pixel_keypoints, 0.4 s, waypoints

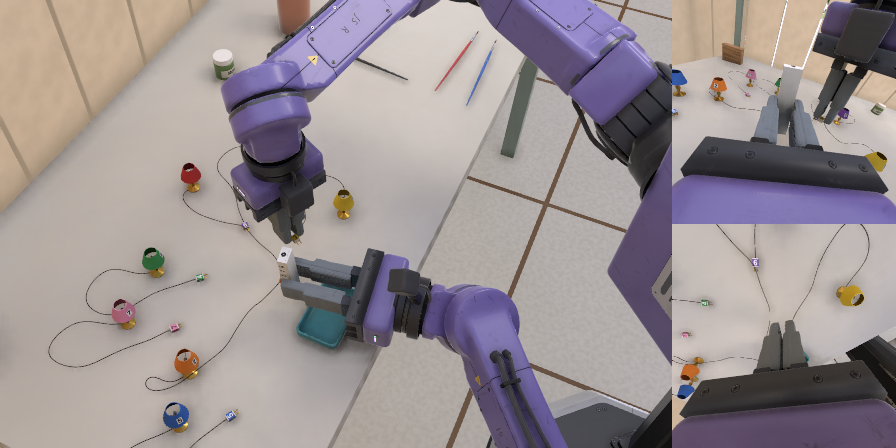R -59 4 893, 5 59 81, 80 -51 32, 7. L -46 63 843, -95 -21 21, 29 -82 49, 19. Camera 774, -1 -61 -79

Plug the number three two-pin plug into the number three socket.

R386494422403589435411568437 L560617500462569494457591505
